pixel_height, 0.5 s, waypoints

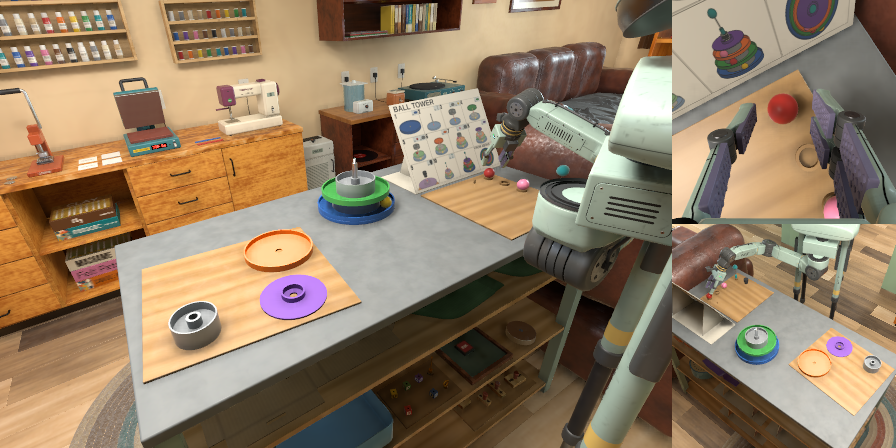R 505 442 1184, -2 84 54, 100 0 3, 50. Base. Camera 521, -3 48 87, 100 6 0

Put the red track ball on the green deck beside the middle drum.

R490170036500500500500 B500500500
